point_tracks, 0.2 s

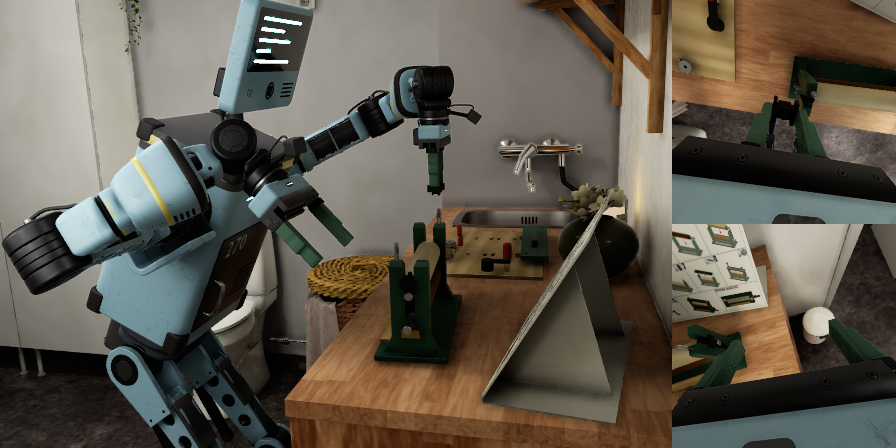R -10 33 991, 69 71 -12, -38 22 -90, 110. L 220 -97 1473, 6 98 21, -35 21 -91, 31. Base. Camera 1381, -6 -98 -21
0: (273.0, 187.9, 1.005)
1: (344.4, 235.3, 1.049)
2: (310.0, 257.2, 0.932)
10: (433.6, 123.4, 1.448)
11: (432.8, 180.4, 1.449)
12: (437.8, 176.8, 1.496)
base: (0.000, 0.000, 0.000)

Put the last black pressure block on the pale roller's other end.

0: (273.1, 188.1, 1.005)
1: (344.5, 235.4, 1.049)
2: (310.1, 257.4, 0.932)
10: (427.5, 125.4, 1.416)
11: (427.7, 183.6, 1.418)
12: (431.0, 180.0, 1.463)
